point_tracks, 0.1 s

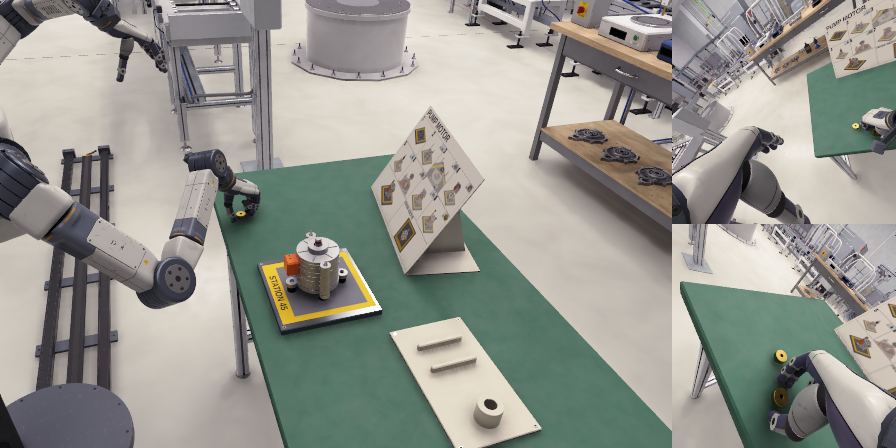R -258 -28 1517, -4 83 56, 66 -40 64, 40, tips 15 19 124, 23 75 125, 6 75 125, -10 40 66, -21 39 60. L -487 -381 1396, -4 83 56, -71 37 -60, 96, tips 15 12 123, 21 -106 124, 4 -106 125, -13 -107 122, -28 -104 102. Camera 1714, 4 -83 -56
0: (238.0, 174.3, 1.449)
1: (231.9, 217.2, 1.497)
2: (248.9, 208.6, 1.536)
3: (0.015, 0.019, 0.124)
4: (0.023, 0.075, 0.125)
5: (0.006, 0.075, 0.125)
6: (-0.010, 0.040, 0.066)
7: (-0.021, 0.039, 0.060)
10: (133.6, 22.2, 1.329)
11: (119.5, 76.2, 1.361)
12: (162.0, 66.8, 1.430)
13: (0.015, 0.012, 0.123)
14: (0.021, -0.106, 0.124)
15: (0.004, -0.106, 0.125)
16: (-0.013, -0.107, 0.122)
17: (-0.028, -0.104, 0.102)

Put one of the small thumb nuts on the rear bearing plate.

0: (238.1, 174.3, 1.449)
1: (235.3, 215.4, 1.505)
2: (245.7, 210.2, 1.528)
3: (0.015, 0.031, 0.124)
4: (0.023, 0.063, 0.125)
5: (0.006, 0.063, 0.125)
